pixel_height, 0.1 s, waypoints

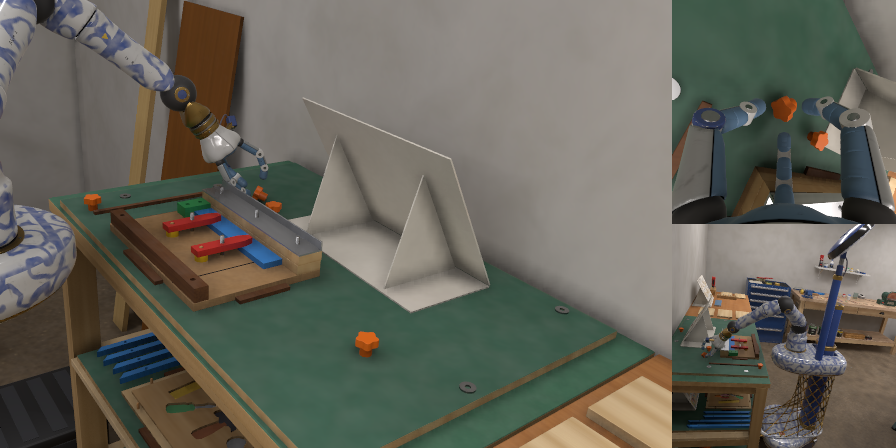R -153 536 1451, 59 79 14, 59 -30 -75, 48, tips 0 -32 146, 28 16 146, -27 16 147. Base. Camera 593, 3 39 92, 100 -8 0

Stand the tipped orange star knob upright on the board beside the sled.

R250179061499512492499t500501500i500500500m499500500 B500500500
